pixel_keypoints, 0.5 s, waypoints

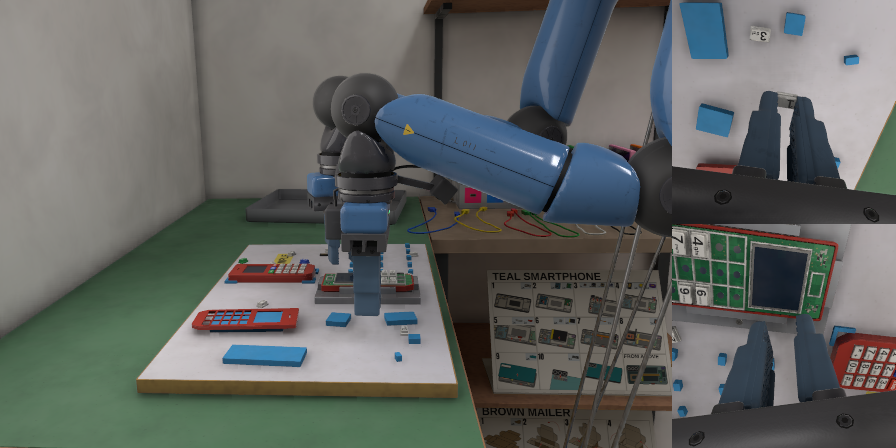R 11 45 940, 3 97 22, -97 8 -21, 20. L 37 91 733, 2 98 22, -12 22 -97, 12. Base. Camera 322, -3 -97 -22

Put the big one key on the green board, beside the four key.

R442417577456523583436530569 L531440649532575650533566639 B500500500
